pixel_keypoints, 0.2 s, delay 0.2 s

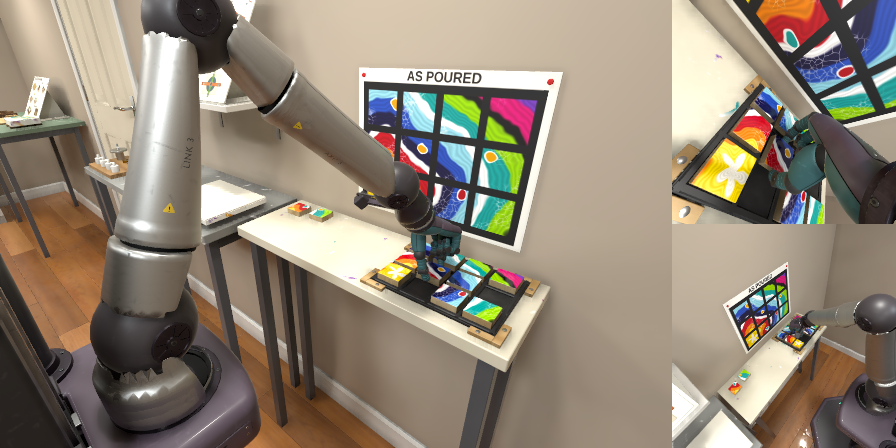R 198 91 725, 18 93 31, 67 -34 66, 30, tips 15 16 124, 15 76 125, 7 45 63, -10 43 55, -22 42 51. Base. Camera 437, -2 -89 -45

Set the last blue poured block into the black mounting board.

R590482500589574496603556504t500495500i500507500m500499505r500497503l500498502 B500500500
